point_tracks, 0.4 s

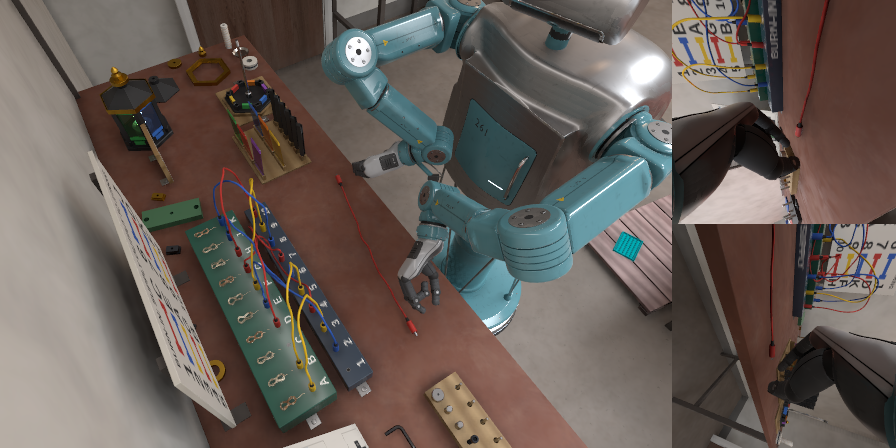R 69 -154 1119, -40 -17 90, -86 41 -31, 10, tips 15 29 125, 15 65 126, 7 43 74. L 195 168 900, 39 91 15, 86 -41 31, 9, tips 16 -30 124, 15 -65 125, 6 -43 74. Base. Camera 890, -2 -56 -83
0: (384.5, 166.4, 1.011)
1: (366.1, 162.0, 1.124)
2: (356.4, 166.3, 1.115)
3: (0.015, 0.029, 0.125)
4: (0.015, 0.065, 0.126)
5: (0.007, 0.043, 0.074)
10: (406.7, 251.6, 0.881)
11: (432.6, 299.4, 0.904)
12: (421.6, 306.0, 0.895)
13: (0.016, -0.030, 0.124)
14: (0.015, -0.065, 0.125)
15: (0.006, -0.043, 0.074)
base: (0.000, 0.000, 0.000)

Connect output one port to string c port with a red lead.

0: (384.2, 166.6, 1.011)
1: (365.8, 162.3, 1.124)
2: (356.3, 166.5, 1.115)
3: (0.015, 0.028, 0.125)
4: (0.015, 0.064, 0.126)
10: (406.2, 251.9, 0.881)
11: (432.2, 299.7, 0.904)
12: (421.2, 306.3, 0.895)
14: (0.015, -0.064, 0.125)
15: (0.006, -0.043, 0.073)
base: (0.043, 0.000, 0.000)
